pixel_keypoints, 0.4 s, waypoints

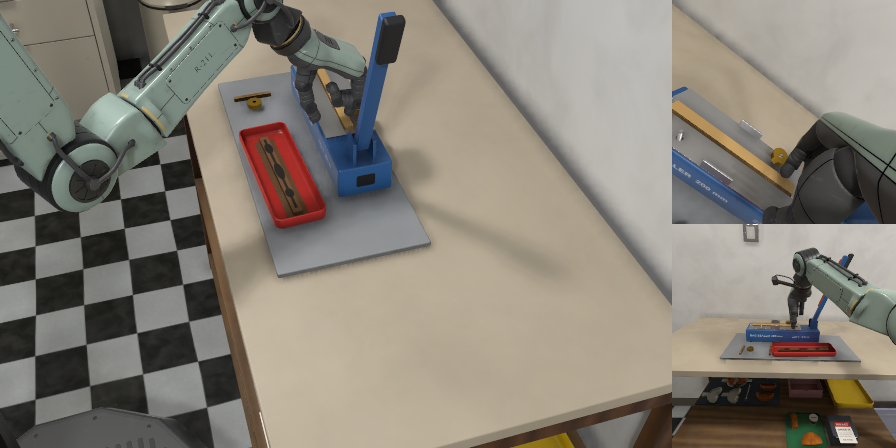R -5 -188 1258, 0 72 69, 96 -20 21, 24, tips 19 26 148, 20 85 149, 8 52 90, -13 49 80. Camera 838, -1 -72 -69

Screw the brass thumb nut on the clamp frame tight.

R503213523488312521516305521t500501500i500500500m500500500r500500500
